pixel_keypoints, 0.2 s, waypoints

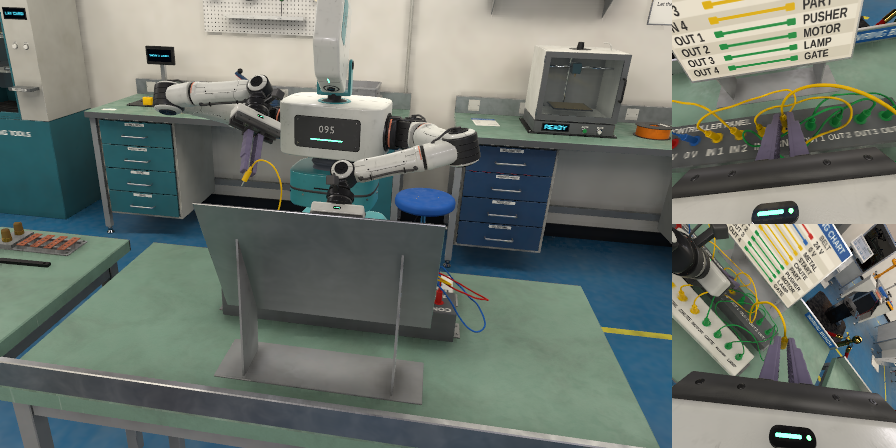R -220 -137 1363, -6 89 -46, -80 -32 -51, 12. L -17 107 1274, -14 90 -41, -99 -9 14, 12. Base. Camera 725, 3 -92 -39

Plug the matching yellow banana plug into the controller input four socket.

R426365499429425497421423504 L499498500487566499495568501 B500500500
